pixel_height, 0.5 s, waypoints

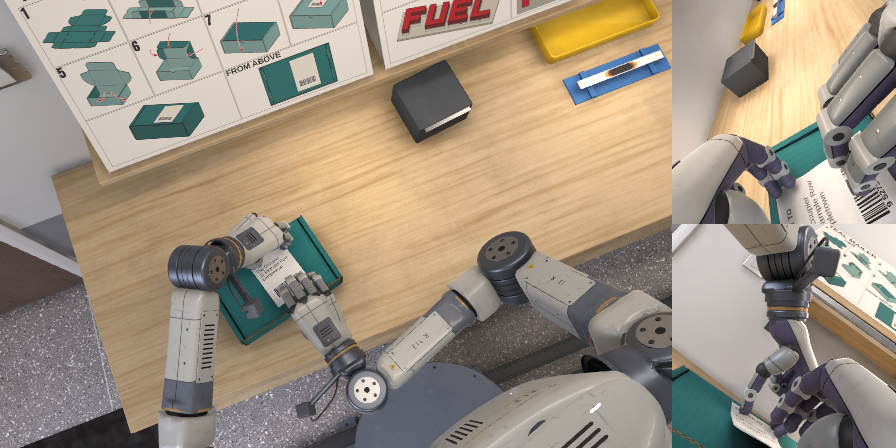R -94 1224 175, -41 68 61, -38 -73 57, 21, tips 15 28 124, 22 64 126, 4 64 125, -12 65 121, -27 67 109. L -139 1242 254, 0 100 1, -73 1 -69, 40, tips 15 -19 124, 24 -75 126, 6 -74 125, -10 -40 66, -21 -39 59. Base. Camera 1332, -1 97 24, 100 1 0

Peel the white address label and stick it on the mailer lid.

R296301114500500500499t500501500i500500500m500500500r500500500l500500500 L268253080499500500499t499497499i500500500m500494503r500500500l499500500 B500500500
